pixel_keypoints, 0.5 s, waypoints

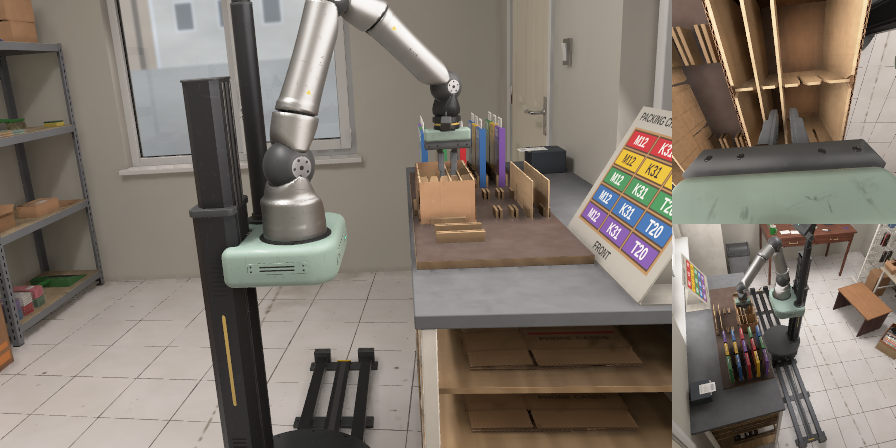R 283 -120 1510, 7 96 26, -99 4 12, 16. Base. Camera 1251, -7 -96 -25

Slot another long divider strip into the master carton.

R609346497616418497605418497
